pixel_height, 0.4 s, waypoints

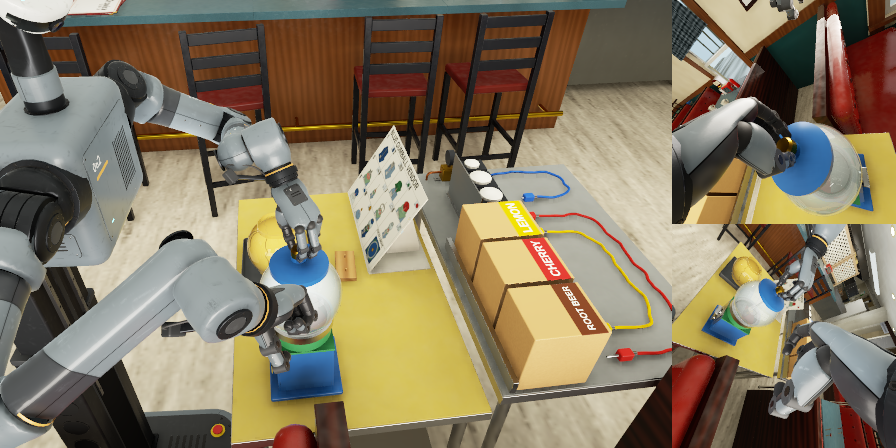R -58 609 473, 32 94 -8, 20 1 98, 27, tips 17 16 107, 27 76 109, 6 44 75, -13 40 67. L -72 678 761, 1 100 0, -64 0 76, 20, tips 17 -30 123, 25 -66 124, 6 -65 124, -13 -41 57. Base. Camera 1077, 0 63 78, 100 -1 0

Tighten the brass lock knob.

R292343468500500500499t500500500i500500500m500500500r500500500 L296248397501527500484t504470487i499518494m500516493r500500500 B500500500
